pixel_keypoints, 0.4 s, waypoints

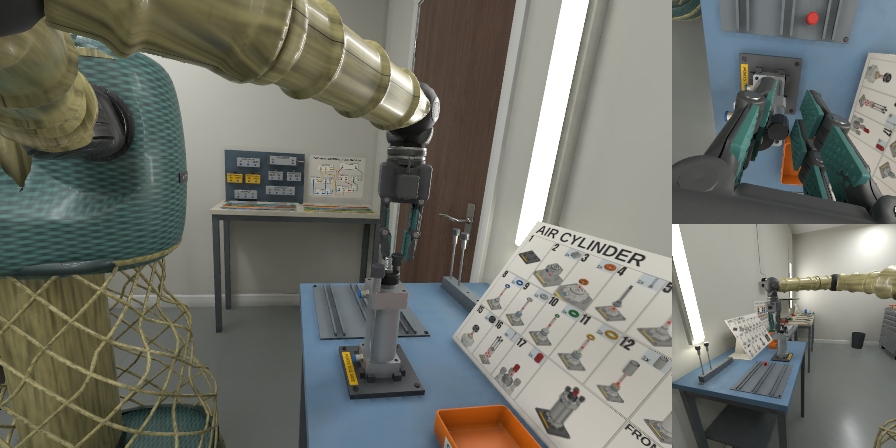R 108 41 545, -6 97 22, 100 7 -5, 26. Base. Camera 376, 6 -97 -22

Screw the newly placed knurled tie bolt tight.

R559431489544537459560531522 B500500500
